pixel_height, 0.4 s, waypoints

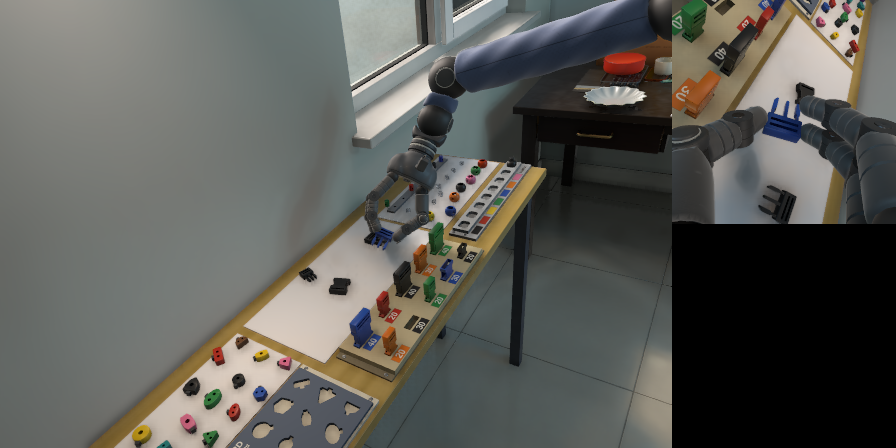R 21 593 907, -52 65 -56, -84 -49 21, 31, tips 0 -28 176, 15 24 178, -15 27 178. Base. Camera 691, -8 53 85, 99 16 0

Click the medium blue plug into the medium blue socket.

R408220130562469513485t500503499i500500500m500495499 B500500500
